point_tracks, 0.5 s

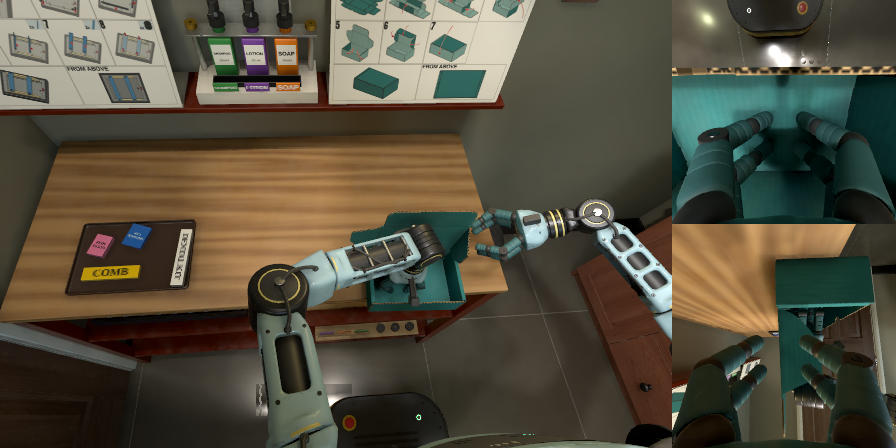R 329 34 815, -90 22 36, 2 88 -48, 36, tips 19 -29 131, 19 24 131, -19 27 131, -19 -28 131. L 155 146 888, -6 47 88, -100 -1 -7, 23, tips 19 20 130, 19 -19 129, -19 -19 129, -19 18 130. Base. Camera 1637, 6 -47 -88
0: (537.1, 226.1, 0.772)
1: (476.3, 226.9, 0.829)
2: (481.6, 248.9, 0.802)
3: (0.019, -0.029, 0.131)
4: (0.019, 0.024, 0.131)
5: (-0.019, 0.027, 0.131)
6: (-0.019, -0.028, 0.131)
10: (409.1, 263.8, 0.783)
11: (388.7, 281.6, 0.887)
12: (405.6, 281.6, 0.890)
13: (0.019, 0.020, 0.130)
14: (0.019, -0.019, 0.129)
15: (-0.019, -0.019, 0.129)
16: (-0.019, 0.018, 0.130)
base: (0.000, 0.000, 0.000)

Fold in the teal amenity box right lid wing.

0: (557.0, 258.9, 0.701)
1: (500.6, 268.0, 0.800)
2: (497.4, 281.5, 0.767)
3: (0.019, -0.024, 0.132)
4: (0.019, 0.022, 0.130)
5: (-0.019, 0.023, 0.131)
6: (-0.019, -0.023, 0.131)
10: (411.8, 256.0, 0.729)
11: (386.5, 276.4, 0.832)
12: (411.8, 276.2, 0.836)
13: (0.019, 0.028, 0.131)
14: (0.019, -0.029, 0.131)
15: (-0.019, -0.029, 0.131)
16: (-0.019, 0.028, 0.131)
